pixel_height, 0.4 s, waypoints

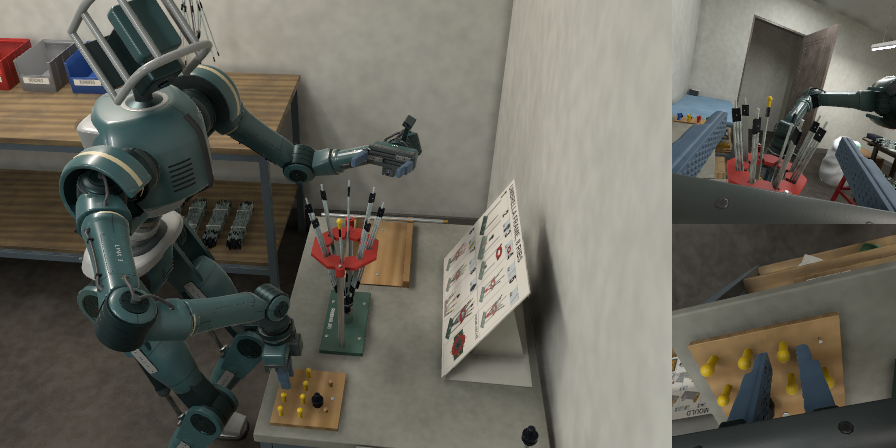R -125 1106 1004, 10 100 -2, 11 1 99, 24. L 79 805 1360, -42 -23 -88, -90 -1 43, 100. Base. Camera 1149, -1 58 82, 100 2 0

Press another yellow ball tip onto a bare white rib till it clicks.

R286380033501500499501 L377166344500500500500 B500500500
